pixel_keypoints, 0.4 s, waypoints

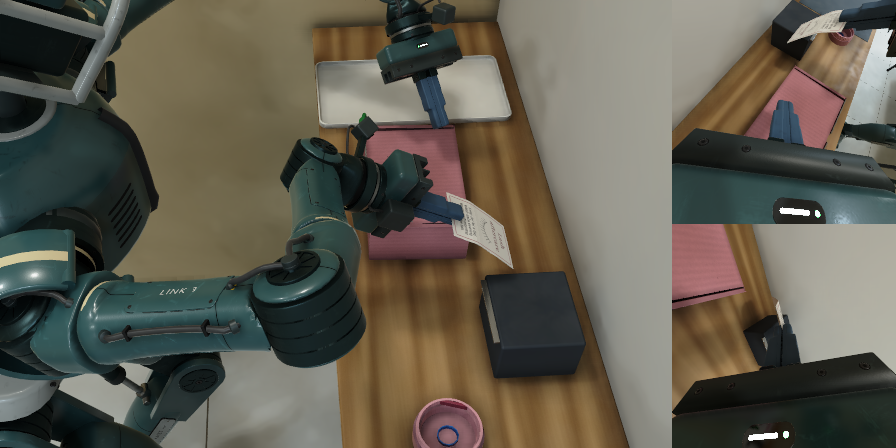R 149 -13 1127, 85 24 46, 51 -59 -63, 0. L 150 -153 1271, 31 95 3, -91 31 -26, 0. Base. Camera 1007, 0 -66 -75

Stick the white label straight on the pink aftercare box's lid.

R494321596562371590571354589 L580220502601339500613332501
